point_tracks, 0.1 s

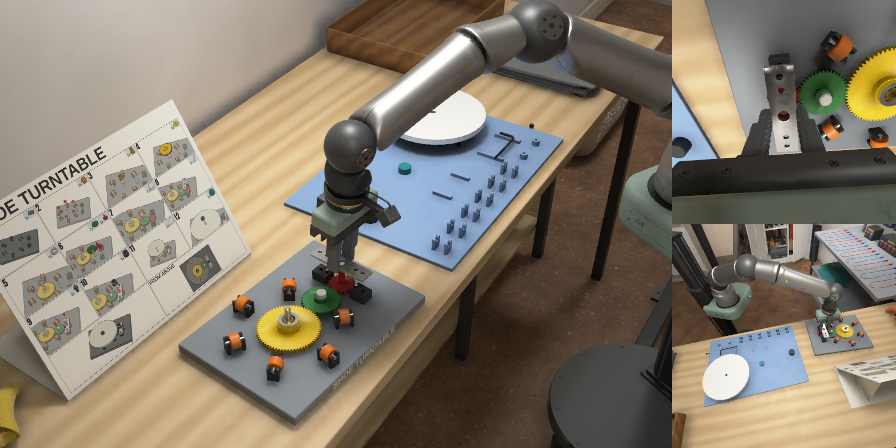R 8 55 1437, -6 76 65, -63 48 -61, 27. Base. Camera 1003, -1 -79 -61
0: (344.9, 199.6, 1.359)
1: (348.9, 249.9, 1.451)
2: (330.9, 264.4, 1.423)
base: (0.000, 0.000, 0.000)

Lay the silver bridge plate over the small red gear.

0: (345.3, 201.1, 1.360)
1: (344.3, 255.4, 1.444)
2: (336.6, 261.6, 1.432)
